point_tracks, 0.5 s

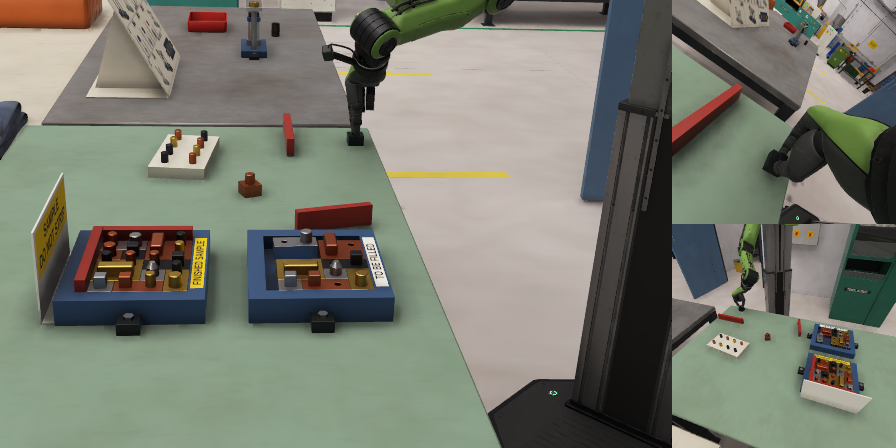R 37 -188 1777, -3 93 37, -8 -37 93, 2, tips 15 33 124, 16 58 125, 6 44 68, -10 40 60. Base. Camera 558, 4 -92 -39
0: (356.9, 62.3, 1.733)
1: (354.8, 126.2, 1.766)
2: (353.6, 123.0, 1.787)
3: (0.015, 0.033, 0.124)
4: (0.016, 0.058, 0.125)
5: (0.006, 0.044, 0.068)
6: (-0.010, 0.040, 0.060)
base: (0.000, 0.000, 0.000)

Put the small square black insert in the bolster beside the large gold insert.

0: (357.7, 50.3, 1.722)
1: (355.6, 114.5, 1.758)
2: (354.0, 111.6, 1.777)
3: (0.017, 0.053, 0.117)
4: (0.019, 0.038, 0.118)
5: (0.006, 0.044, 0.064)
6: (-0.010, 0.041, 0.057)
